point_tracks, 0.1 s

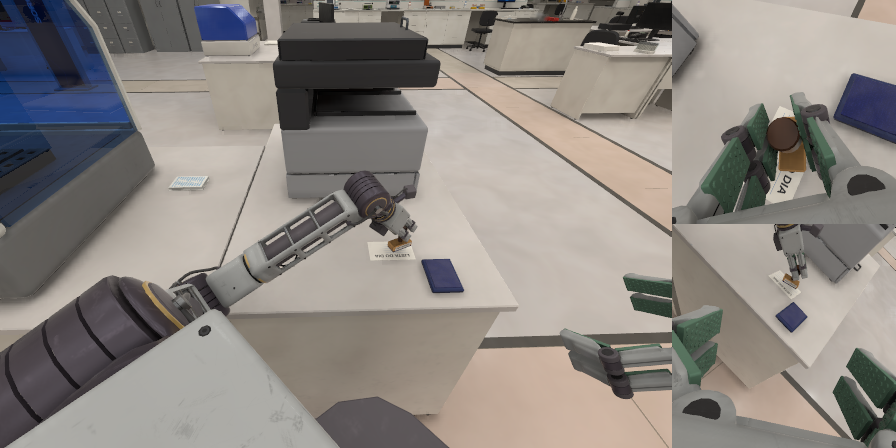R 327 117 358, -29 -2 96, 84 -48 24, 112. L 178 11 768, 51 30 81, 66 47 -59, 25. Camera 589, 0 -78 -63
0: (766.5, 365.0, 0.243)
1: (565.3, 349.0, 0.342)
2: (631.5, 288.9, 0.374)
10: (385.7, 212.2, 0.672)
11: (409.1, 231.3, 0.755)
12: (395.5, 223.2, 0.782)

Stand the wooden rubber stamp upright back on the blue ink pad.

0: (766.6, 365.2, 0.243)
1: (565.4, 349.1, 0.342)
2: (631.6, 288.9, 0.374)
10: (401.6, 212.5, 0.643)
11: (421.6, 231.3, 0.730)
12: (415.5, 227.3, 0.743)
